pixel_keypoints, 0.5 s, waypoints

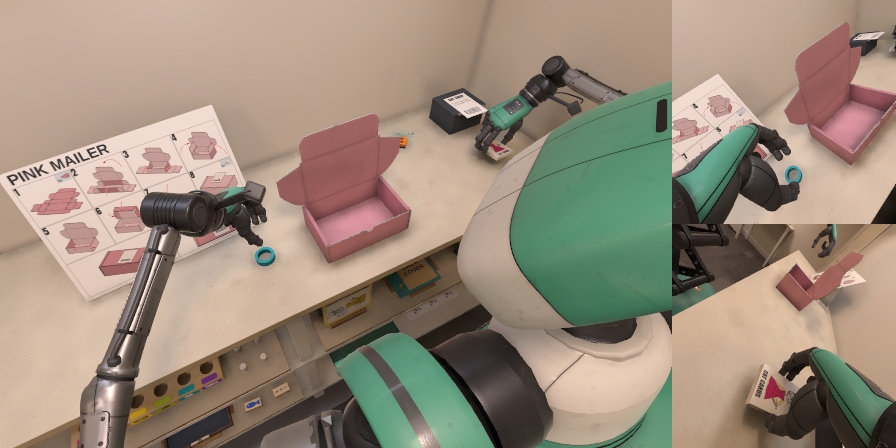R 443 -222 971, -3 54 84, -93 30 -22, 55, tips 15 10 124, 24 78 125, 6 81 125, -10 40 65, -21 39 59. L -150 10 663, 30 57 77, 12 77 -62, 39, tips 15 -20 124, 24 -74 125, 6 -74 125, -10 -40 66, -21 -39 60. Base. Camera 678, -5 -63 -77

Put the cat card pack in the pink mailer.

R676323488665372487648379491t501519499i499489499m500490498r500500494l500500495 L387446501t500500500i500500500m500500500r500499500l500500500 B500500500
